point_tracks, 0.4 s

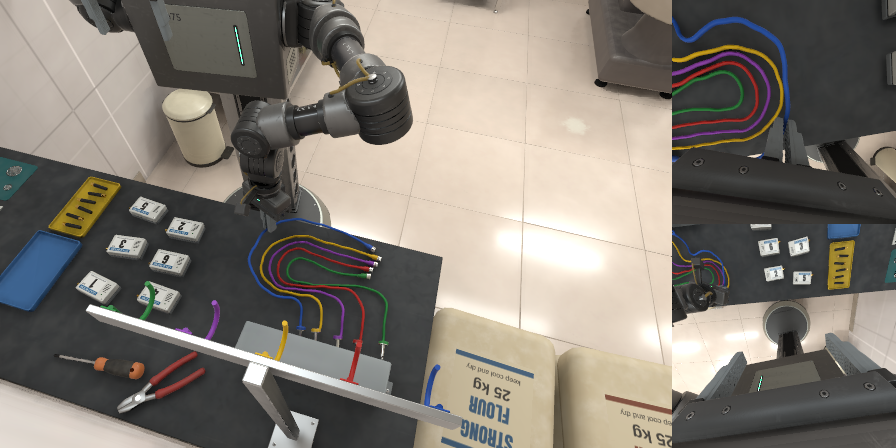R -367 -355 724, -2 55 83, -99 -12 6, 110. L -161 2 965, -5 65 76, -76 -52 40, 5. Base. Camera 879, 2 -55 -83
0: (102.2, -45.7, 0.624)
1: (167.7, 31.3, 0.720)
2: (99.2, 24.6, 0.728)
10: (264.7, 188.4, 0.874)
11: (265.1, 221.3, 0.970)
12: (272.2, 226.7, 0.960)
base: (0.000, 0.000, 0.000)

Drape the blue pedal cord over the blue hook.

0: (102.4, -45.6, 0.624)
1: (167.9, 31.3, 0.719)
2: (99.3, 24.6, 0.728)
10: (270.8, 176.2, 0.803)
11: (266.9, 220.8, 0.881)
12: (274.8, 223.9, 0.875)
base: (0.000, 0.000, 0.001)
